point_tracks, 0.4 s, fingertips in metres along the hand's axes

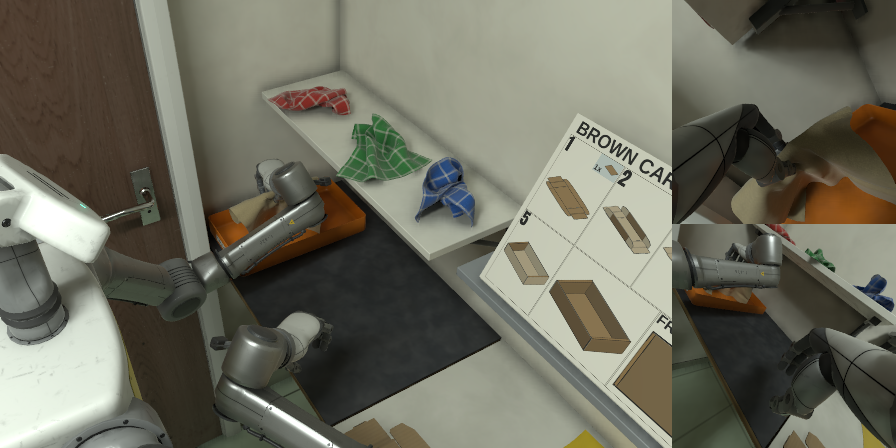R -61 240 1212, 13 61 78, 49 -72 49, 41, tips 14 22 135, 25 79 135, 6 79 135, -11 80 131. L -153 -78 1625, -16 51 84, 41 81 -42, 1, tips 16 -35 135, 24 -52 135, 8 -52 136, -11 -58 131. Base. Camera 1108, -1 -77 -64
0: (290.6, 320.2, 1.119)
1: (293.7, 366.0, 1.197)
2: (310.5, 339.0, 1.227)
3 thumb: (0.014, 0.022, 0.135)
4 index: (0.025, 0.079, 0.135)
5 middle: (0.006, 0.079, 0.135)
6 ring: (-0.011, 0.080, 0.131)
10: (277.5, 163.4, 1.524)
11: (275.1, 195.1, 1.621)
12: (272.1, 188.6, 1.629)
13 thumb: (0.016, -0.035, 0.135)
14 index: (0.024, -0.052, 0.135)
15 middle: (0.008, -0.052, 0.136)
16 ring: (-0.011, -0.058, 0.131)
base: (0.000, 0.000, 0.000)

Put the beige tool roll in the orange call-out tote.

0: (290.7, 320.3, 1.118)
1: (293.8, 365.9, 1.197)
2: (310.5, 339.2, 1.227)
3 thumb: (0.014, 0.022, 0.134)
4 index: (0.025, 0.079, 0.136)
6 ring: (-0.011, 0.080, 0.132)
10: (280.5, 169.5, 1.520)
11: (278.3, 201.7, 1.616)
12: (275.2, 195.4, 1.624)
13 thumb: (0.020, -0.067, 0.121)
14 index: (0.020, -0.036, 0.128)
15 middle: (0.006, -0.043, 0.130)
16 ring: (-0.011, -0.056, 0.130)
